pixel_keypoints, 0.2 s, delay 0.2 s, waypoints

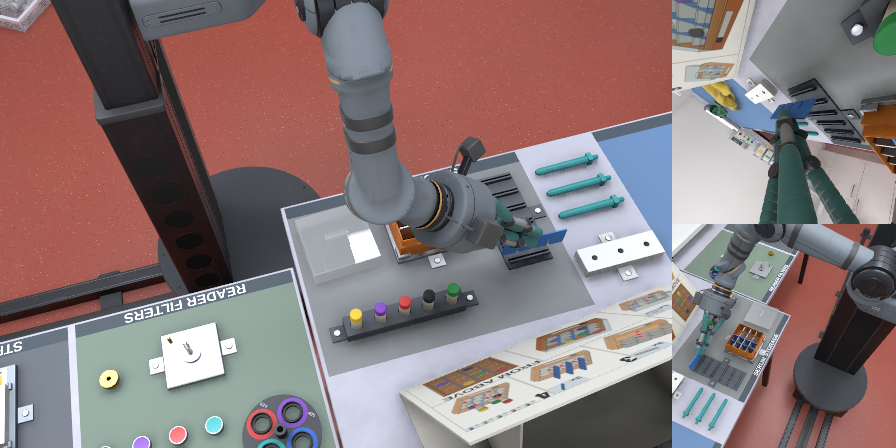R 280 16 982, 78 19 60, -59 56 59, 3. Camera 924, -6 -54 -84

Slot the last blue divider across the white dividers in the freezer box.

R610432499676480483665488482
